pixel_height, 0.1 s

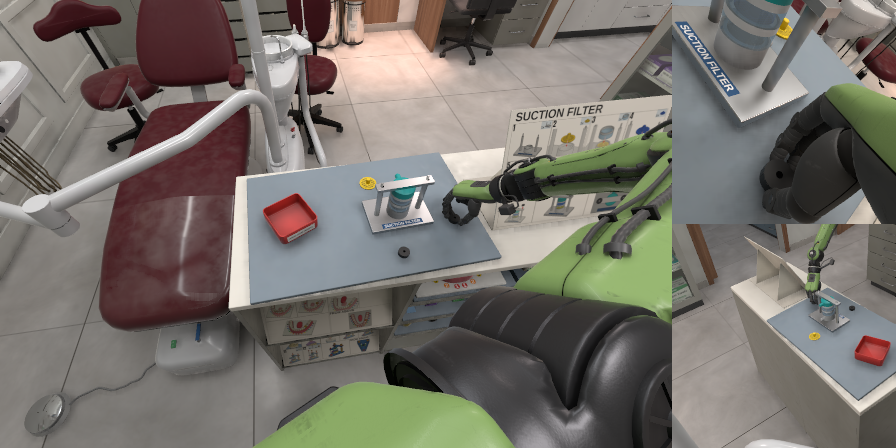R 319 627 478, -4 100 -7, -65 3 76, 20, tips 15 28 125, 24 65 125, 7 62 124, -10 43 58. Base. Camera 653, 0 81 59, 100 0 0

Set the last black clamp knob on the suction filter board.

R454216026500500500504t500497500i500503500m500503500r500500500
